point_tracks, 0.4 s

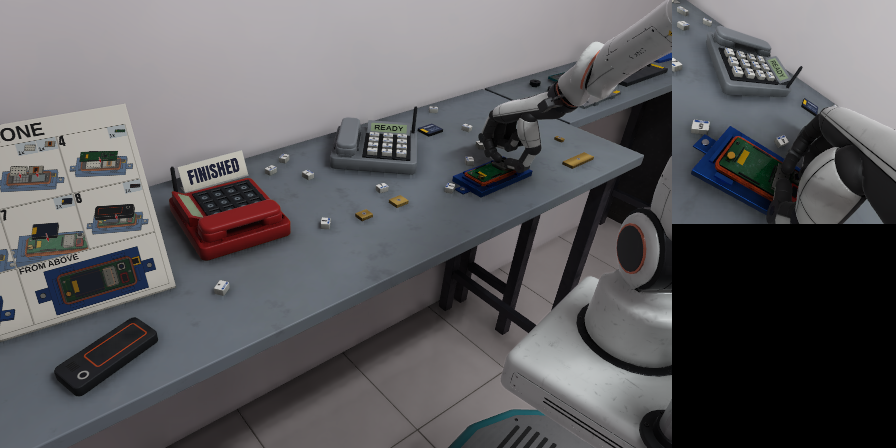R 367 -127 1254, -8 83 55, -57 -49 66, 1, tips 25 49 150, 27 80 152, 9 62 98, -14 57 88, -30 57 79. Base. Camera 616, 2 -82 -56
0: (514.6, 114.9, 1.188)
1: (504.4, 167.7, 1.247)
2: (497.2, 163.7, 1.261)
3: (0.025, 0.049, 0.150)
4: (0.027, 0.080, 0.152)
5: (0.009, 0.062, 0.098)
6: (-0.014, 0.057, 0.088)
7: (-0.030, 0.057, 0.079)
base: (0.000, 0.000, 0.000)

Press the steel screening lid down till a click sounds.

0: (514.3, 115.1, 1.187)
1: (505.9, 168.9, 1.242)
2: (496.0, 163.6, 1.261)
3: (0.025, 0.045, 0.155)
4: (0.025, 0.088, 0.156)
5: (0.009, 0.064, 0.101)
6: (-0.014, 0.056, 0.090)
7: (-0.030, 0.056, 0.080)
